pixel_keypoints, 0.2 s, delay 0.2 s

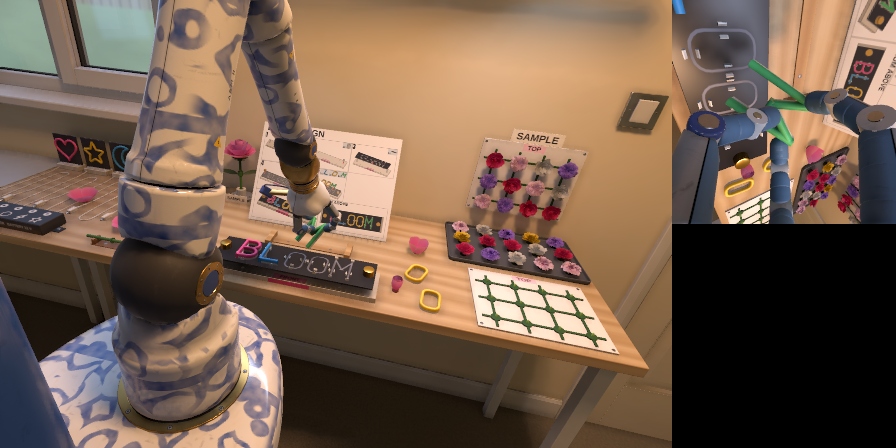R -49 2 856, 9 56 83, 62 -68 39, 31, tips 0 -12 142, 28 12 146, -26 10 145. Base. Camera 550, 8 -87 -48

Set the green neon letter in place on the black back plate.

R485454510483517498492502498t500501499i486496495m511499497
